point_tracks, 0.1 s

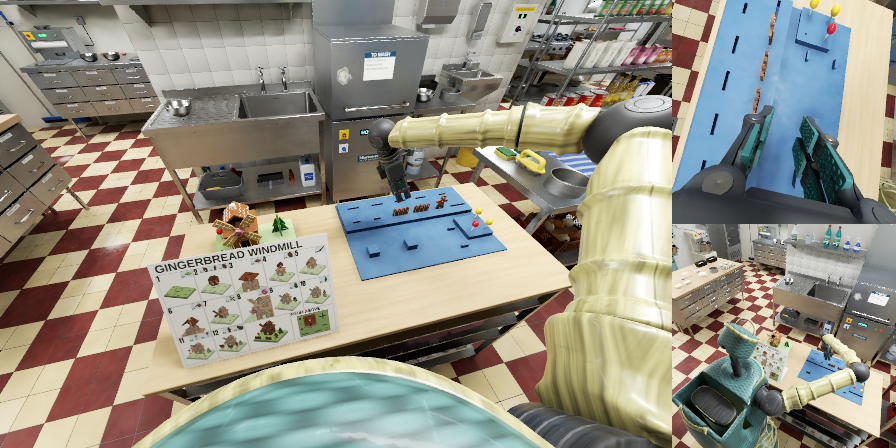R 230 -113 849, 41 64 65, 15 65 -74, 36. Base. Head -8 45. Camera 1558, 0 -70 -71
0: (391.1, 164.0, 0.772)
1: (396.9, 187.0, 0.870)
2: (402.5, 195.7, 0.829)
base: (0.000, 0.000, 0.000)
head: (-0.136, 0.788)

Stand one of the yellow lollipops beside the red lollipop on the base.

0: (407.8, 165.4, 0.795)
1: (413.7, 188.2, 0.889)
2: (417.8, 196.9, 0.847)
head: (-0.138, 0.788)
